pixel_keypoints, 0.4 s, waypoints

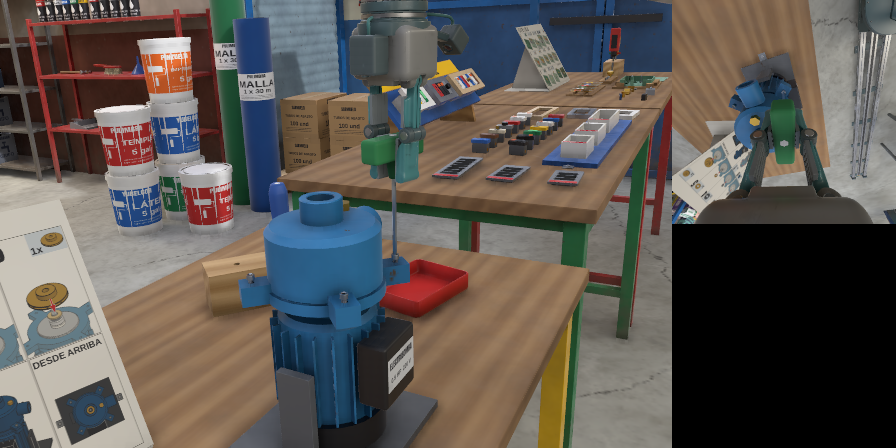R 59 -60 642, 3 96 28, 71 18 -68, 20. Base. Camera 451, -5 -95 -31

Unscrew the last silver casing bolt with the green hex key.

R551234501541418475569413529 B500500500
